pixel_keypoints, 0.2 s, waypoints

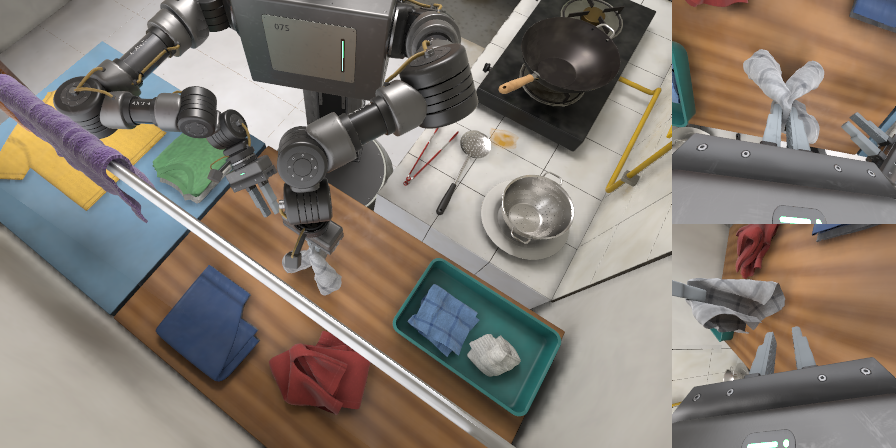R -156 -34 964, 44 85 28, -80 22 56, 24. L -43 41 851, 1 37 93, -83 -52 22, 9. Base. Camera 1751, -1 -38 -93

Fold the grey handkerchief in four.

R413414502446476499432485493 L475494500475523499484532501 B500500500
